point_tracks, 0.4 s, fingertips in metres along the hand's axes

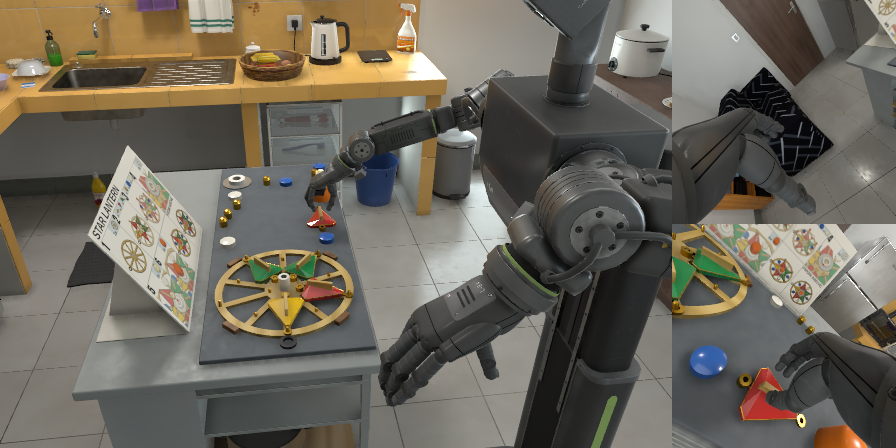R -39 -47 1533, -6 86 51, -100 -1 -9, 26, tips 13 20 105, 20 58 106, 5 59 106, -9 34 56, -18 33 50. L 99 143 536, 1 85 52, 99 -6 9, 81, tips 13 10 103, 18 -89 104, 3 -90 105, -11 -90 102, -24 -88 86. Base. Camera 830, 0 -85 -52
0: (322.5, 165.6, 1.472)
1: (329.0, 205.8, 1.536)
2: (312.1, 205.6, 1.531)
3 thumb: (0.013, 0.020, 0.105)
4 index: (0.020, 0.058, 0.106)
5 middle: (0.005, 0.059, 0.106)
6 ring: (-0.009, 0.034, 0.056)
7 little: (-0.018, 0.033, 0.050)
10: (452.4, 271.9, 0.474)
11: (490.6, 369.2, 0.541)
12: (387.3, 378.4, 0.532)
13 thumb: (0.013, 0.010, 0.103)
14 index: (0.018, -0.089, 0.104)
15 middle: (0.003, -0.090, 0.105)
16 ring: (-0.011, -0.090, 0.102)
17 little: (-0.024, -0.088, 0.086)
base: (0.000, 0.000, 0.000)

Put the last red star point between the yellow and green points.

0: (323.4, 163.6, 1.486)
1: (329.6, 203.4, 1.550)
2: (312.9, 203.4, 1.545)
5 middle: (0.005, 0.059, 0.105)
6 ring: (-0.009, 0.034, 0.055)
10: (452.0, 272.2, 0.474)
11: (490.4, 369.5, 0.541)
12: (387.0, 378.8, 0.532)
